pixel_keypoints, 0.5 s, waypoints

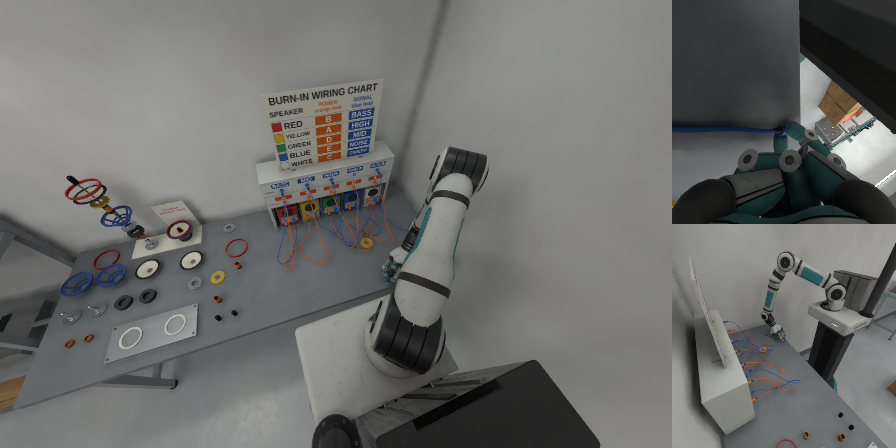R 234 233 964, -39 86 32, -66 -2 -75, 29, tips 0 45 54, -14 7 64, 10 2 140, -11 7 141, 14 1 67. Base. Camera 918, 0 -61 -80

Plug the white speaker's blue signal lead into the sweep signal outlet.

R573527420559558438552557456t500495516i520490460m490501497r511493493l481504452 B500500500
